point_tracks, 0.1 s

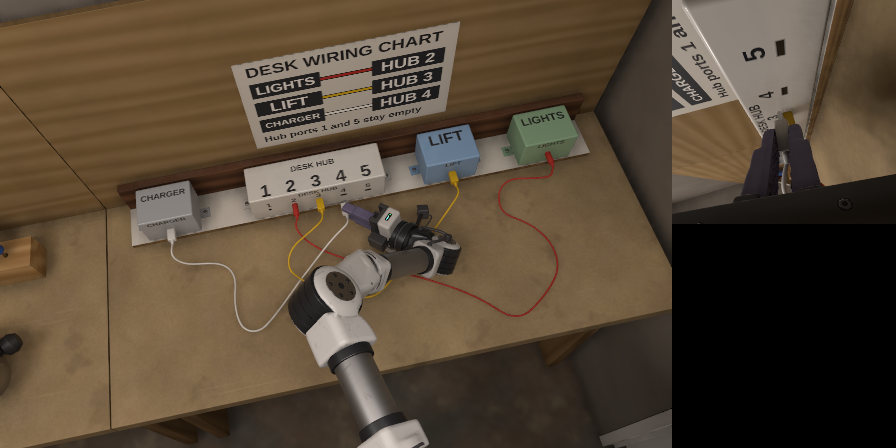R 29 -28 1268, -81 -40 44, 19 52 83, 11. Base. Camera 1180, -6 -45 -89
0: (396.1, 233.0, 1.216)
1: (347.3, 206.2, 1.255)
2: (349.8, 213.9, 1.281)
base: (0.000, 0.000, 0.000)

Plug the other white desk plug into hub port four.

0: (395.3, 229.4, 1.230)
1: (347.7, 203.9, 1.274)
2: (349.3, 209.0, 1.290)
